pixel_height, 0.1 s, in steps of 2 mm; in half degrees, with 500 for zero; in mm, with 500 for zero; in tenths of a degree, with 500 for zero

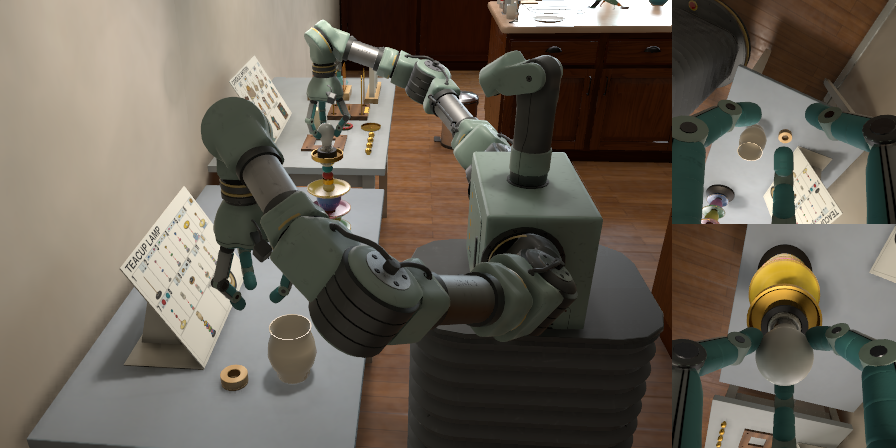R -41 570 1613, 0 100 1, -95 0 31, 39, tips 0 -27 146, 25 14 146, -24 14 146. L -130 505 761, 0 100 0, -65 0 -76, 41, tips 0 28 146, 25 -15 146, -25 -15 146. Base. Camera 1704, -1 47 89, 100 3 0

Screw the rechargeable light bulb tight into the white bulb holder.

R326130567500550500486t500506498i493497498m507496498 L254291600500500500499t500500500i500500500m500500500 B500500500
